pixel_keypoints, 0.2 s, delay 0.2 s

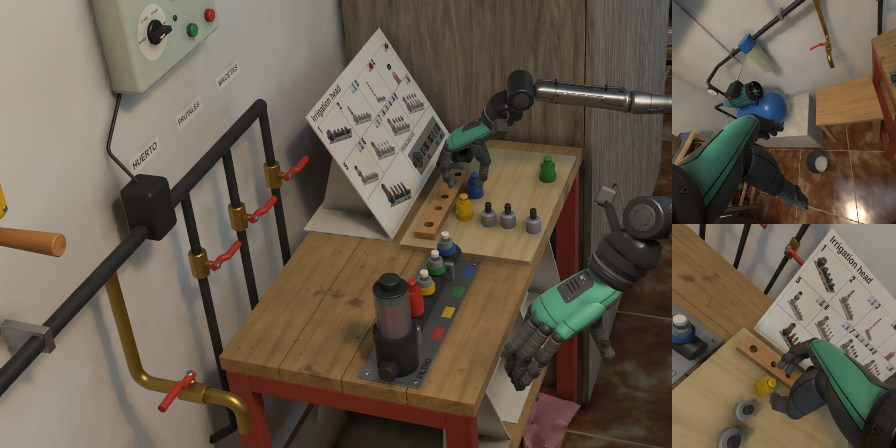R 253 -84 2144, 9 84 54, -95 -9 30, 38, tips 15 21 124, 23 73 125, 6 73 125, -10 40 66, -21 39 59. L 276 167 1345, 12 84 54, 98 -18 7, 96, tips 15 12 123, 21 -106 124, 4 -106 125, -13 -107 122, -28 -104 102. Base. Camera 1970, -11 -83 -54

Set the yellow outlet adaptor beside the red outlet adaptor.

R626365505642447505613443505t500500500m500500500r500500500l500500500 L722583500
